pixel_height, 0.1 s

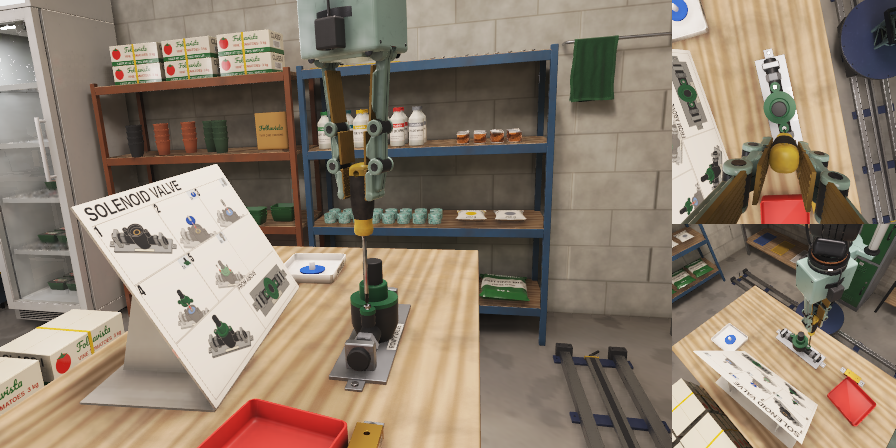R 28 101 671, 0 100 0, 81 0 -59, 31. Camera 362, -1 23 97, 100 6 0

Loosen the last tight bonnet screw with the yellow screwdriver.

R359181260500499500491
